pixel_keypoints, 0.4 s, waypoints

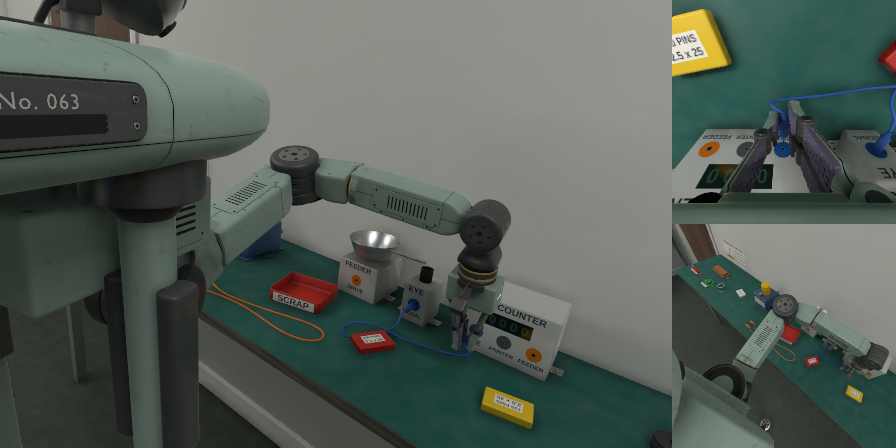R 247 220 779, 2 89 46, -79 -27 55, 10. Base. Camera 472, 11 -95 -31

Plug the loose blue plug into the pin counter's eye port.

R639591511636669516625662509 B500500500
